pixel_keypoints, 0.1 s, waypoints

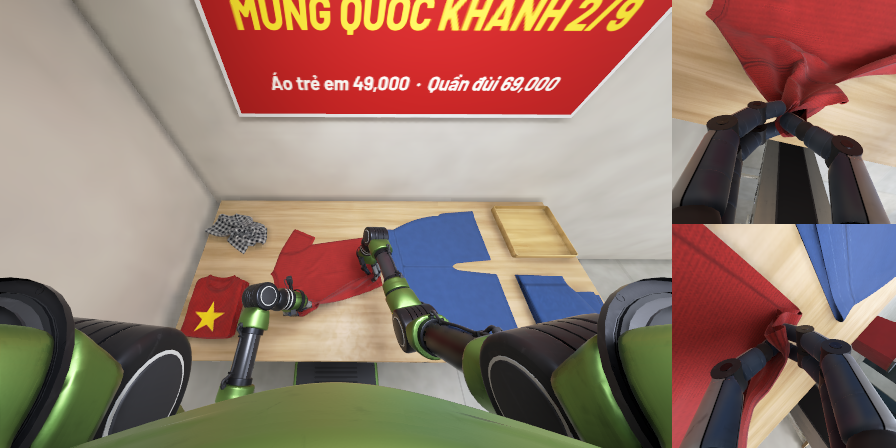R 161 229 972, 29 85 43, 71 11 -70, 0, tips 0 -7 146, 12 4 147, -12 4 148. L -134 306 802, 0 54 84, 98 -15 10, 0, tips 0 5 141, 12 -7 144, -12 -6 144. Base. Head 0 57. Camera 1788, 0 -54 -84

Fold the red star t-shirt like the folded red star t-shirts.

R529544501534576500538578500t500533477i500472483m500473483 L456614500t500480488i500519491m500517491 B500500500 E499500
